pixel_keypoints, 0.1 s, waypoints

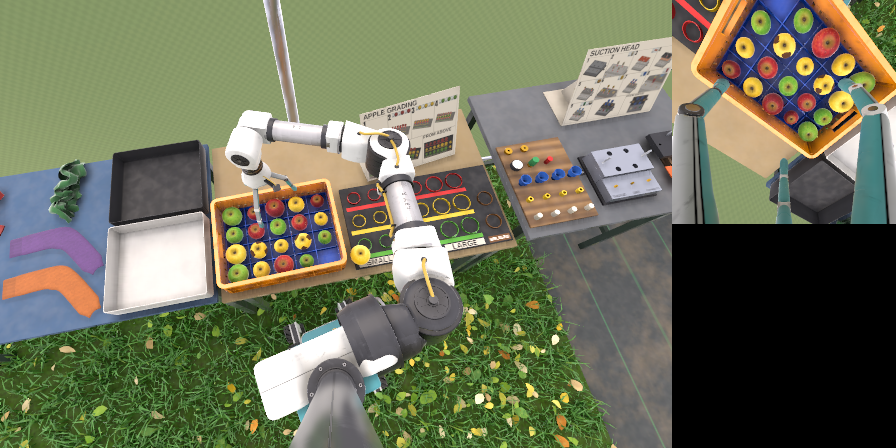R -230 -85 1085, 1 36 93, -92 36 -13, 175, tips 0 -96 200, 83 48 200, -83 48 200. Base. Camera 1253, 0 -36 -93

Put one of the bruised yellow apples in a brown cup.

R425434502460445502405475501 B500497500
